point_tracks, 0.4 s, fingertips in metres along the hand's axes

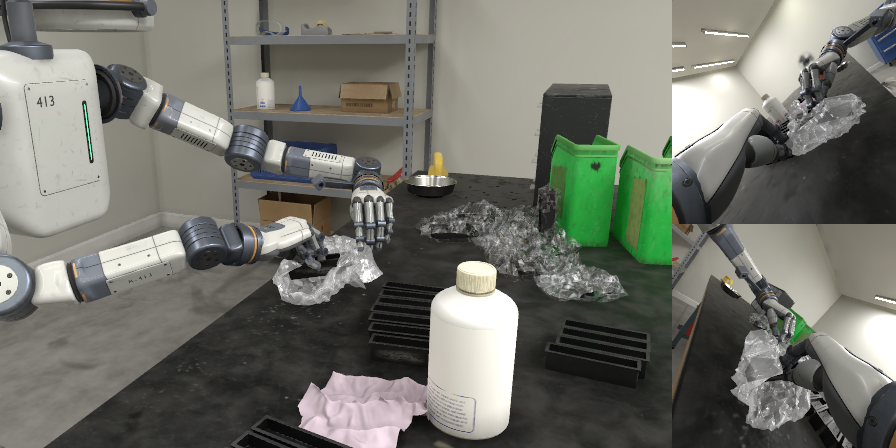R -44 70 1017, 51 64 58, 57 -75 33, 0, tips 5 51 122, 23 55 124, 8 65 127, -10 43 56, -22 42 51. L 51 40 1102, 1 94 -35, 1 35 94, 0, tips 15 -48 124, 21 -58 128, 4 -44 123, -12 -47 122, -28 -49 110. Camera 425, -1 -96 -29
0: (269.2, 219.3, 0.947)
1: (306.1, 268.8, 1.014)
2: (312.9, 259.7, 1.020)
3 thumb: (0.005, 0.051, 0.122)
4 index: (0.023, 0.055, 0.124)
5 middle: (0.008, 0.065, 0.127)
6 ring: (-0.010, 0.043, 0.056)
7 little: (-0.022, 0.042, 0.051)
10: (361.0, 185.1, 1.144)
11: (362.3, 246.0, 1.112)
12: (362.7, 242.6, 1.093)
13 thumb: (0.015, -0.048, 0.124)
14 index: (0.021, -0.058, 0.128)
15 middle: (0.004, -0.044, 0.123)
16 ring: (-0.012, -0.047, 0.122)
17 little: (-0.028, -0.049, 0.110)

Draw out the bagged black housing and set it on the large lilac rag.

0: (269.2, 219.3, 0.947)
1: (306.0, 268.8, 1.014)
2: (312.9, 259.7, 1.020)
3 thumb: (0.015, 0.065, 0.118)
4 index: (0.023, 0.051, 0.123)
5 middle: (0.006, 0.051, 0.121)
6 ring: (-0.010, 0.043, 0.055)
7 little: (-0.021, 0.042, 0.051)
10: (362.4, 183.5, 1.150)
11: (363.8, 244.1, 1.118)
12: (364.2, 240.6, 1.099)
13 thumb: (0.018, -0.073, 0.113)
14 index: (0.019, -0.038, 0.119)
15 middle: (0.005, -0.041, 0.122)
16 ring: (-0.012, -0.048, 0.122)
